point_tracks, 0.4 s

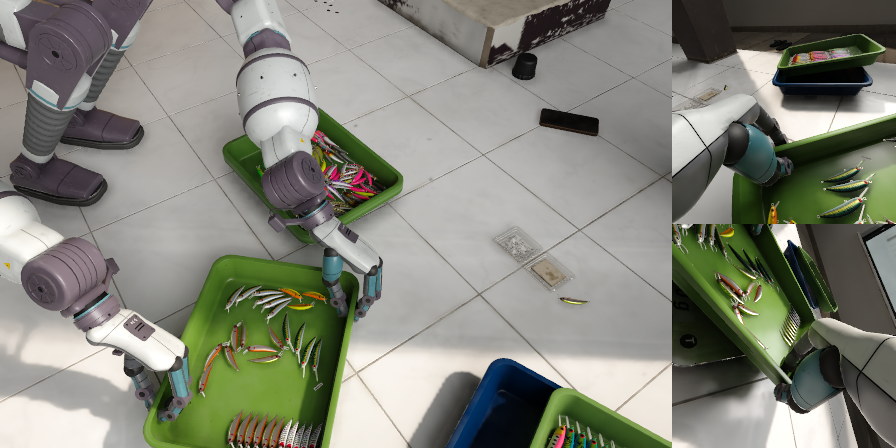R -280 282 821, -6 92 38, 98 13 -16, 6, tips 23 47 152, 30 74 154, 6 74 154. L 22 153 937, -6 92 39, -98 -13 15, 0, tips 21 -50 152, 30 -72 154, 6 -66 154. Camera 877, -1 -65 -76
0: (152.4, 337.6, 0.775)
1: (150.1, 399.6, 0.823)
2: (165.5, 402.7, 0.819)
3: (0.023, 0.047, 0.152)
4: (0.030, 0.074, 0.154)
5: (0.006, 0.074, 0.154)
10: (352.5, 248.0, 0.890)
11: (341.9, 306.9, 0.938)
12: (352.8, 308.6, 0.935)
13: (0.021, -0.050, 0.152)
14: (0.030, -0.072, 0.154)
15: (0.006, -0.066, 0.154)

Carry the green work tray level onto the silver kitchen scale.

0: (143.5, 339.2, 0.781)
1: (141.2, 400.2, 0.829)
2: (152.4, 403.3, 0.826)
3: (0.024, 0.061, 0.147)
4: (0.030, 0.063, 0.150)
5: (0.006, 0.072, 0.153)
10: (348.0, 257.8, 0.882)
11: (336.0, 316.2, 0.931)
12: (346.8, 318.5, 0.927)
13: (0.023, -0.065, 0.147)
14: (0.030, -0.065, 0.151)
15: (0.006, -0.058, 0.151)
